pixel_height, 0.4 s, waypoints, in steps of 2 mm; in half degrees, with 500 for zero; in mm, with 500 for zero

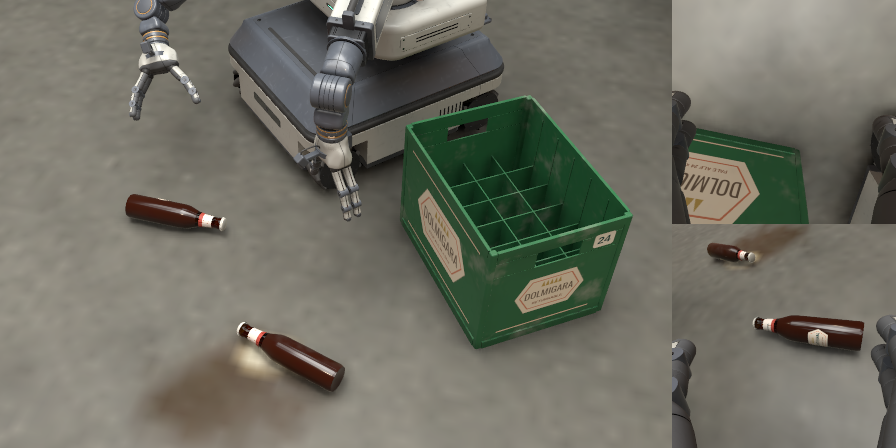R -406 1213 1560, 18 47 -86, -97 21 -8, 126, tips 0 -75 146, 12 74 147, -12 74 147. L -18 1191 1251, 0 100 0, -52 0 86, 126, tips 0 75 145, 12 -74 147, -12 -74 147. Camera 1436, -1 72 70, 100 1 0

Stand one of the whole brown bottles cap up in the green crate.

R166115096500500500500 L332200107
